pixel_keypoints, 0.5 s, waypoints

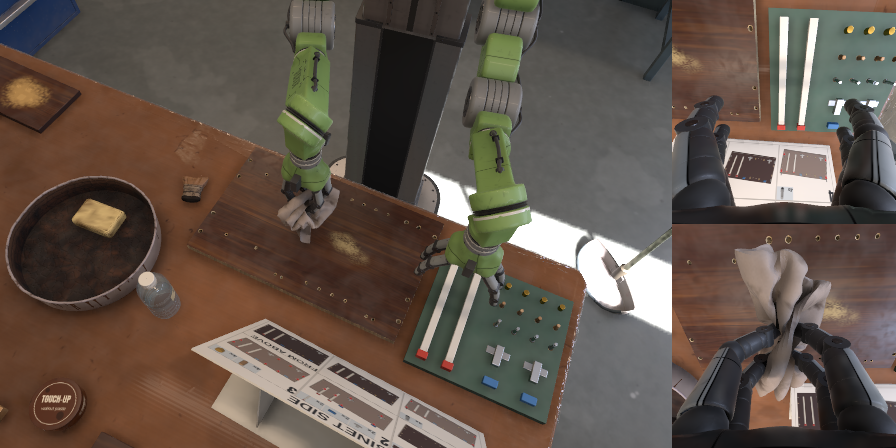R -62 -52 1081, -3 49 87, 90 39 -19, 0, tips 18 -7 148, 18 9 148, -18 7 148, -18 -9 147. L 234 102 960, -3 50 87, 91 37 -18, 126, tips 18 74 147, 18 -74 147, -18 -74 147, -18 74 147. Base. Camera 1064, 3 -49 -87

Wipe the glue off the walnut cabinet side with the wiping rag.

R499443543494486538503491538t500534476i500454465m500455464r500545465 L638535500 B500500500
